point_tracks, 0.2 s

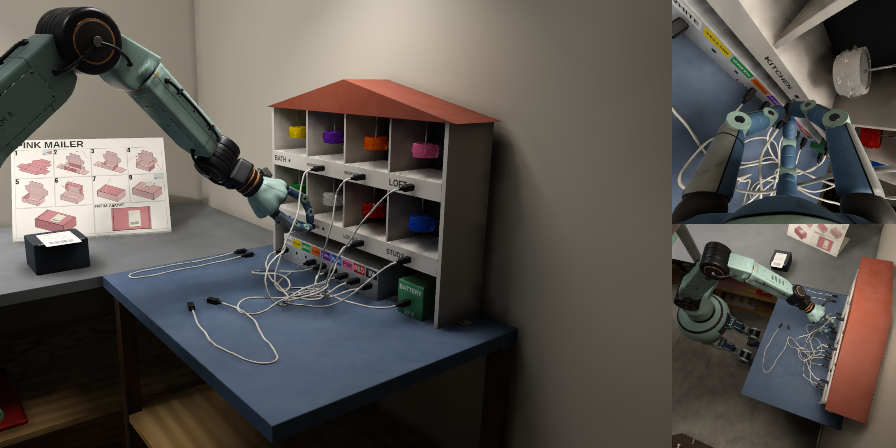R -72 1 1324, 68 54 50, 69 -22 -69, 9, tips 0 -7 146, 13 7 147, -8 14 146. Base. Camera 454, 1 -97 -24
0: (263.7, 193.4, 1.263)
1: (298.9, 224.9, 1.334)
2: (307.3, 222.1, 1.314)
3: (0.000, -0.007, 0.146)
4: (0.013, 0.007, 0.147)
5: (-0.008, 0.014, 0.146)
base: (0.000, 0.000, 0.000)

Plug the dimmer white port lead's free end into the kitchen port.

0: (267.5, 192.7, 1.260)
1: (303.0, 224.8, 1.328)
2: (308.9, 222.9, 1.314)
3: (0.000, 0.007, 0.138)
5: (0.004, -0.005, 0.135)
